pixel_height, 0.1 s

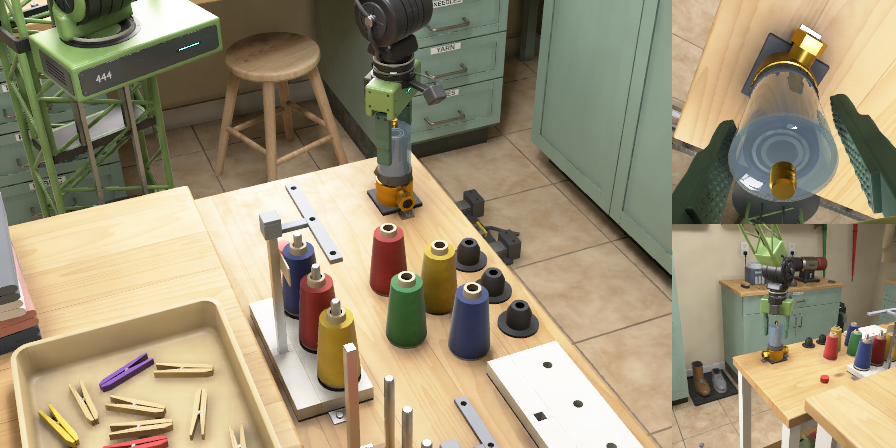R 63 829 1316, 0 100 0, -44 0 -90, 65. Base. Camera 930, -2 60 80, 100 4 0

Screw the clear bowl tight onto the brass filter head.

R393148101500459500500 B500500500
